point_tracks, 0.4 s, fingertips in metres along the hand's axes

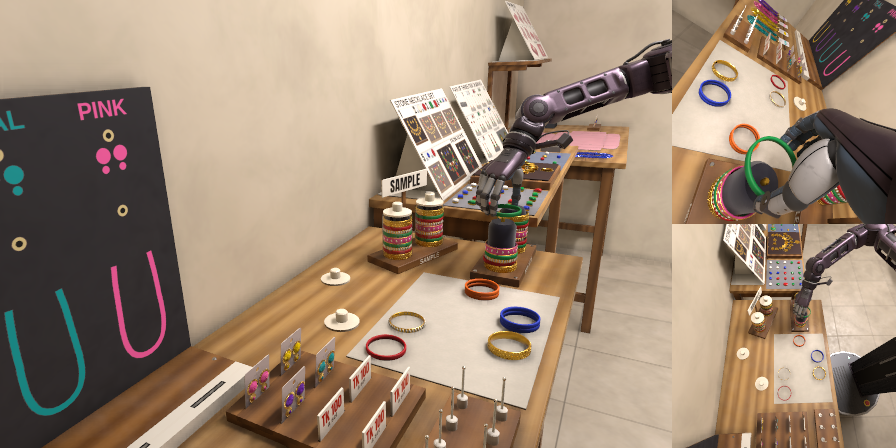R 341 -35 997, 4 95 32, -82 21 -54, 61, tips 12 3 105, 17 76 105, 3 76 106, -11 72 102, -23 74 92. Base. Camera 454, -4 -95 -32
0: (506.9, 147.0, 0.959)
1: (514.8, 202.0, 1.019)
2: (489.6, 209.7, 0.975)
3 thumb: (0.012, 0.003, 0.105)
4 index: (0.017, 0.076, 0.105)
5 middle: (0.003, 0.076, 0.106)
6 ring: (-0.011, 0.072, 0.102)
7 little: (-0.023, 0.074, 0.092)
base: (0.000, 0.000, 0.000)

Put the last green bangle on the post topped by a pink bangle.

0: (506.7, 147.6, 0.970)
1: (512.5, 202.4, 1.027)
2: (492.2, 208.8, 0.991)
3 thumb: (0.013, 0.013, 0.105)
4 index: (0.018, 0.068, 0.106)
